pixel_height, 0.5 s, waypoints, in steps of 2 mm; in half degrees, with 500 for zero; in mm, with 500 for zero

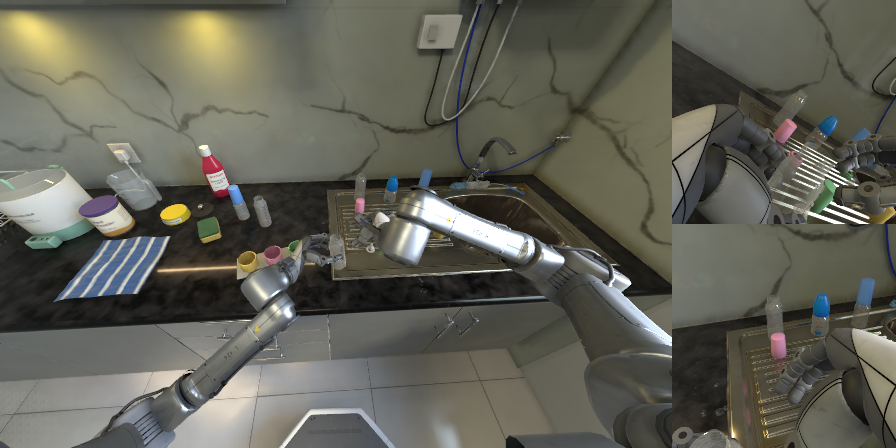R 60 474 436, -52 81 28, 47 -1 88, 52, tips 13 16 134, 26 84 136, 7 84 135, -11 44 68. L 1 513 414, 93 31 21, 23 0 -97, 33, tips 14 -25 134, 24 -74 135, 7 -75 135, -11 -73 131. Camera 1470, 0 70 71, 100 0 0

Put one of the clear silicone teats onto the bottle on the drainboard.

R373224484506540495499t500501500i500501500m500500500r500499502 L336249479500500500485t504459484i498524492m500513496r500506498
